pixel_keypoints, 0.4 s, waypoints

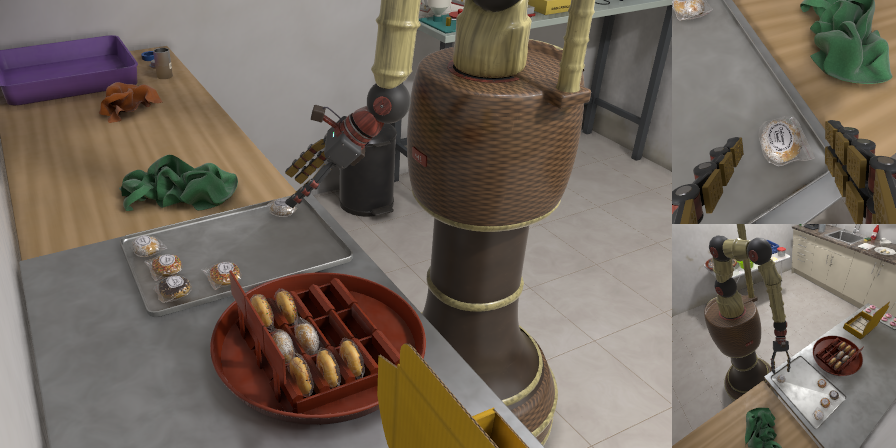R -83 -79 1456, -66 55 52, 5 -65 75, 80. Base. Camera 778, -1 -85 -53

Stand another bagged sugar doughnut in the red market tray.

R490413515 B500500500
